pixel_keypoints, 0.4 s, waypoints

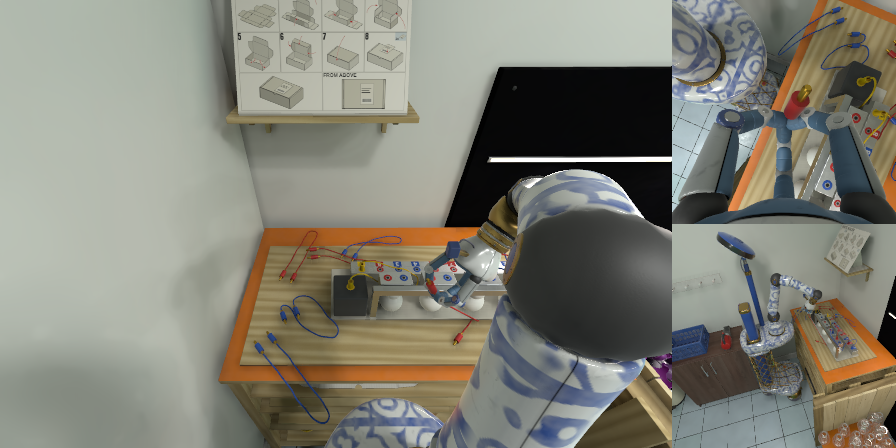R 201 151 542, -52 77 36, 4 -40 91, 0, tips 0 -4 134, 3 8 134, -6 4 134. Base. Head 0 40. Camera 1607, 0 -76 -65

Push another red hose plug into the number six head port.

R629529443590613413582585479t500524475i471478459m532481459 B500500500
